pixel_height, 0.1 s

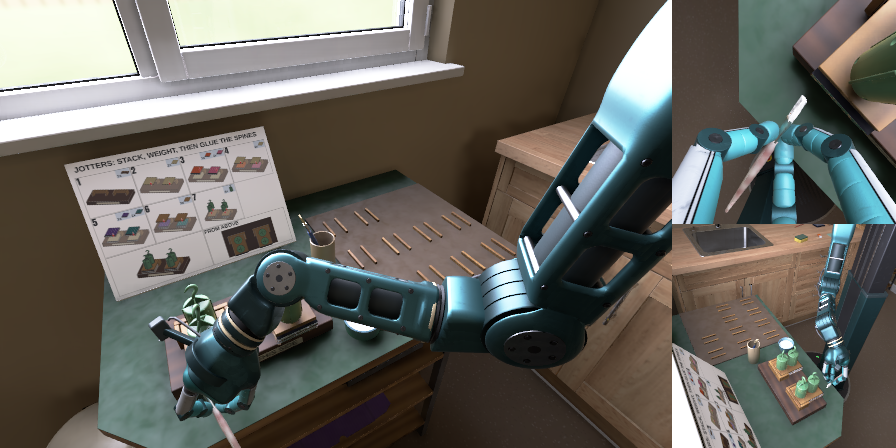R -187 492 244, -31 95 1, 68 22 70, 1, tips 0 -14 151, 5 3 152, -6 4 152. Base. Camera 551, -1 59 81, 100 2 0

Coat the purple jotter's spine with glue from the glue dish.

R208405054504496503509t500516491i478487483m522488483 B500500500
